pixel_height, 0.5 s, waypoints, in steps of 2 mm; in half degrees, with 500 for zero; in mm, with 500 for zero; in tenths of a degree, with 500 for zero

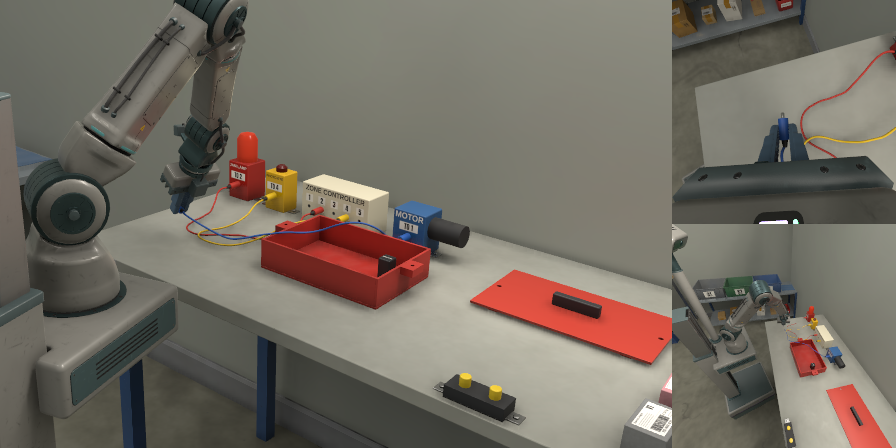R -310 597 1613, -33 86 38, 75 0 66, 13. Base. Camera 1470, 2 36 93, 100 -5 0

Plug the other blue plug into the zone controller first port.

R235201438499576500487 B500500500
